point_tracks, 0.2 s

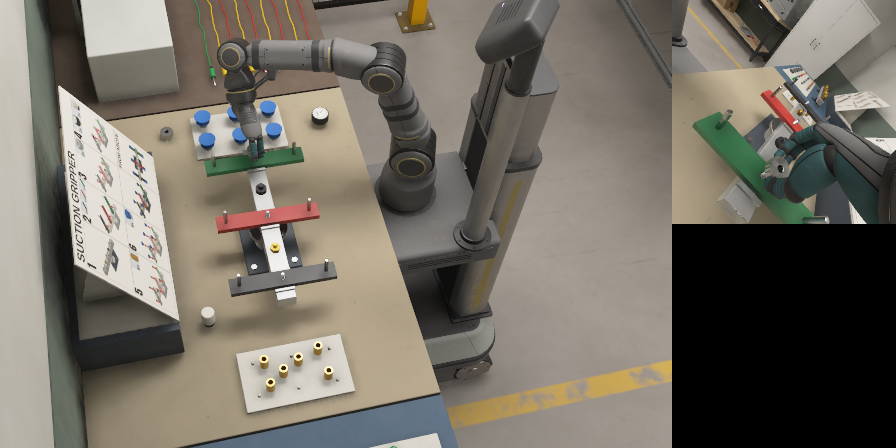R -181 -164 1968, -5 58 81, 26 79 -55, 23, tips 13 22 104, 20 57 105, 5 57 105. Base. Camera 2491, 5 -57 -82
0: (251.4, 111.2, 1.870)
1: (250.9, 141.1, 1.979)
2: (255.0, 155.6, 1.956)
3: (0.013, 0.022, 0.104)
4: (0.020, 0.057, 0.105)
5: (0.005, 0.057, 0.105)
base: (0.000, 0.000, 0.000)

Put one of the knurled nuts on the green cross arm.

0: (251.7, 113.5, 1.875)
1: (251.8, 145.6, 1.981)
2: (254.5, 155.1, 1.966)
3: (0.014, 0.036, 0.100)
4: (0.019, 0.050, 0.103)
5: (0.005, 0.050, 0.102)
